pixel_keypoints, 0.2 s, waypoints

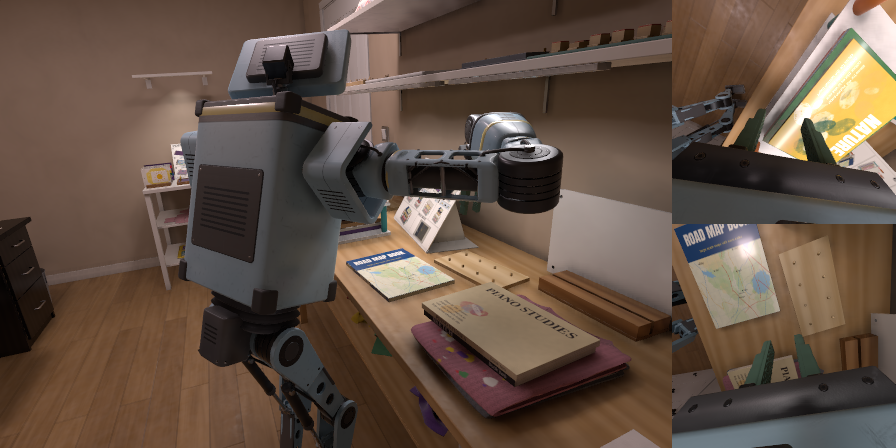R 352 -41 1005, 2 88 48, 94 -18 30, 30. L -85 -201 1542, 8 95 31, 76 -26 59, 50. Base. Camera 535, -7 -95 -31

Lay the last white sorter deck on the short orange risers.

R639411501624478500640473500 L475380500485422500471427500 B504450523
